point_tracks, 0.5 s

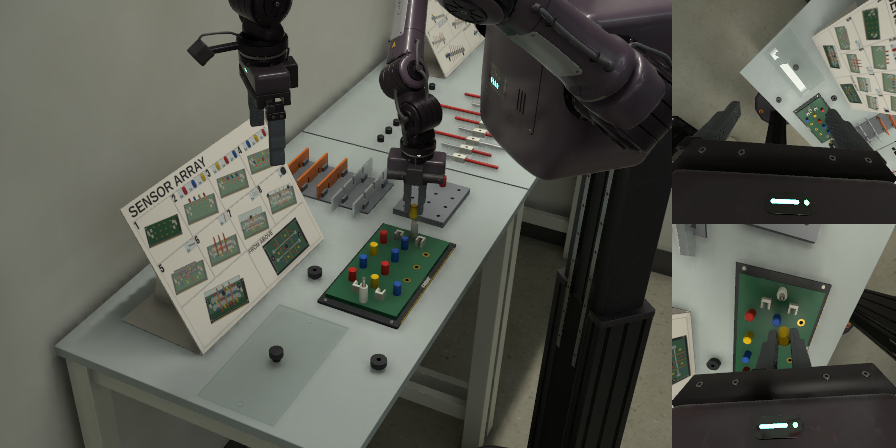R 156 -34 1826, 0 83 56, 98 10 -14, 14. L -99 -125 1303, 0 83 56, -30 -54 79, 110. Base. Camera 1967, 0 -83 -56
0: (416.3, 154.0, 1.759)
1: (404.5, 205.1, 1.829)
2: (421.6, 206.9, 1.824)
10: (262.1, 57.6, 1.235)
11: (255.2, 115.4, 1.354)
12: (277.1, 157.4, 1.251)
base: (0.000, 0.000, 0.000)

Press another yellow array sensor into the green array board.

0: (410.9, 194.5, 1.683)
1: (402.7, 245.7, 1.754)
2: (412.5, 248.5, 1.747)
10: (261.6, 57.8, 1.235)
11: (254.9, 115.6, 1.354)
12: (276.7, 157.6, 1.251)
